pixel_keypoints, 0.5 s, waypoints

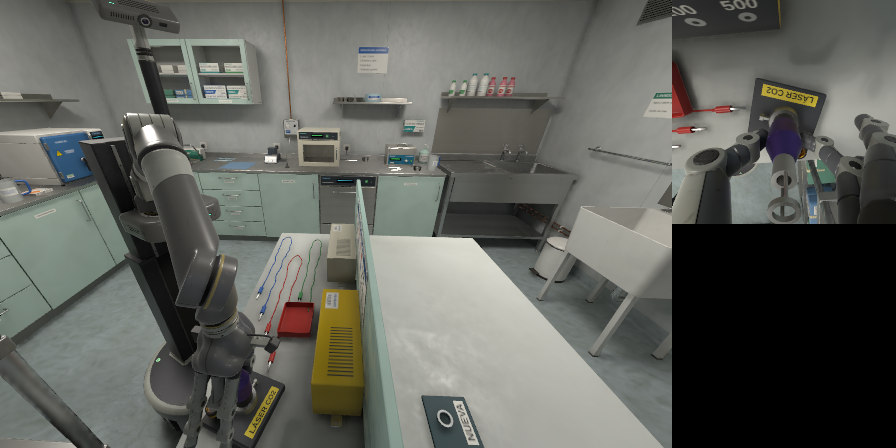R -205 335 505, -1 89 46, -17 45 -88, 36, tips 0 -31 175, 30 100 174, 0 29 177, -30 108 170. Base. Camera 1506, 1 -89 -46

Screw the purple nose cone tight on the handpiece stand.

R392678500414729464393739536t500528489i500495502m500457480r500500500 B500500500
